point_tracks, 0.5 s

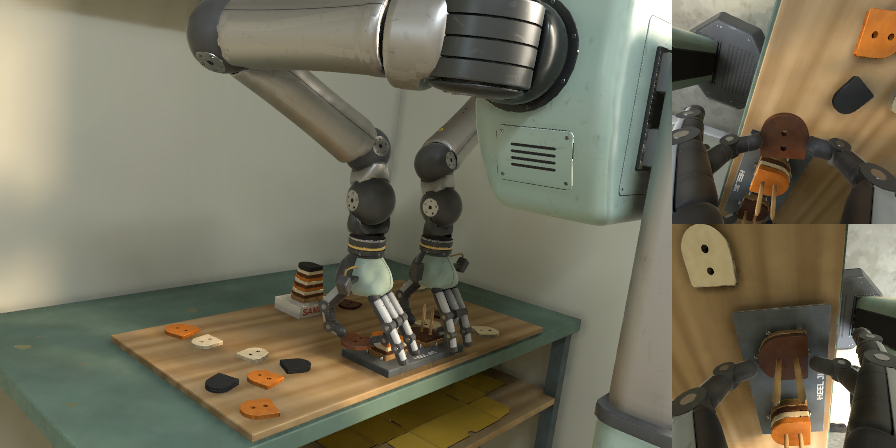R 168 196 1187, -10 98 19, 69 20 -69, 52, tips 0 -36 133, 23 80 145, 0 33 134, -23 80 145. L 35 191 1025, -8 98 19, -88 -16 45, 43, tips 0 31 130, 23 -88 140, 0 -29 131, -23 -89 139. Base. Camera 444, 10 -98 -18
0: (432.3, 265.5, 1.165)
1: (409.6, 321.0, 1.212)
2: (439.7, 333.0, 1.162)
3: (0.000, -0.036, 0.133)
4: (0.023, 0.080, 0.145)
5: (0.000, 0.033, 0.134)
6: (-0.023, 0.080, 0.145)
10: (363.4, 269.1, 1.002)
11: (339.6, 335.5, 1.039)
12: (374.0, 344.9, 1.011)
13: (0.000, 0.031, 0.130)
14: (0.023, -0.088, 0.140)
15: (0.000, -0.029, 0.131)
16: (-0.023, -0.089, 0.139)
base: (0.000, 0.000, 0.000)

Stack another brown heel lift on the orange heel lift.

0: (444.7, 260.5, 1.182)
1: (419.6, 315.9, 1.225)
2: (454.3, 326.4, 1.184)
4: (0.023, 0.101, 0.130)
5: (0.000, 0.035, 0.135)
6: (-0.023, 0.101, 0.130)
10: (379.0, 239.7, 1.023)
11: (366.4, 305.3, 1.067)
12: (378.5, 314.9, 1.024)
13: (0.000, 0.019, 0.125)
14: (0.023, -0.080, 0.144)
15: (0.000, -0.010, 0.123)
16: (-0.023, -0.081, 0.144)
